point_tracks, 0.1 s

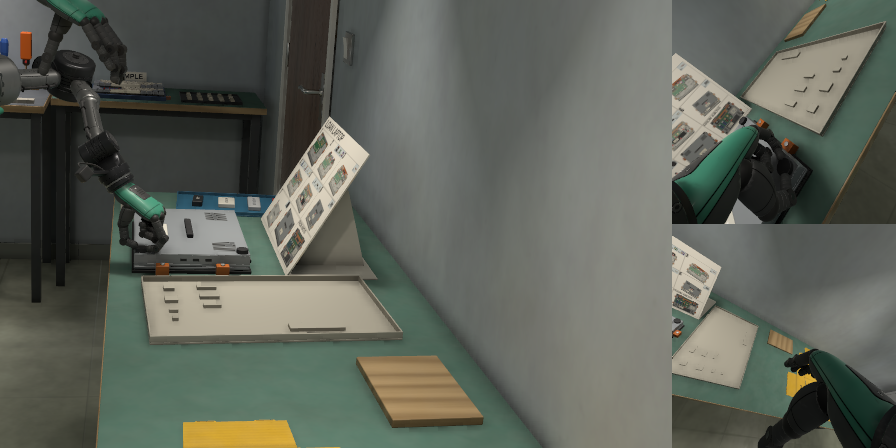R -390 -234 1489, -8 96 27, 99 10 -4, 96, tips 15 -12 123, 21 106 124, 4 106 125, -13 107 122, -28 104 102. L -389 56 1952, -9 95 28, -97 -14 19, 8, tips 16 -31 106, 20 -65 108, 6 -43 65, -10 -41 58, -22 -40 53. Base. Camera 658, 8 -96 -27
0: (81.2, -10.2, 1.456)
1: (43.2, 66.7, 1.491)
2: (117.8, 73.4, 1.487)
3: (0.015, -0.012, 0.123)
4: (0.021, 0.106, 0.124)
5: (0.004, 0.106, 0.125)
6: (-0.013, 0.107, 0.122)
7: (-0.028, 0.104, 0.102)
10: (142.8, 193.3, 1.918)
11: (134.4, 249.8, 1.955)
12: (147.7, 251.9, 1.950)
13: (0.016, -0.031, 0.106)
14: (0.020, -0.065, 0.108)
15: (0.006, -0.043, 0.065)
16: (-0.010, -0.041, 0.058)
17: (-0.022, -0.040, 0.053)
base: (0.000, 0.000, 0.000)

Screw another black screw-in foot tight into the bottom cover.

0: (81.6, -9.8, 1.456)
1: (43.5, 67.1, 1.491)
2: (118.1, 73.8, 1.486)
10: (142.8, 194.1, 1.918)
11: (137.7, 250.7, 1.956)
12: (144.8, 253.0, 1.946)
13: (0.020, -0.051, 0.095)
14: (0.021, -0.044, 0.095)
15: (0.006, -0.044, 0.063)
16: (-0.010, -0.041, 0.057)
17: (-0.021, -0.041, 0.051)
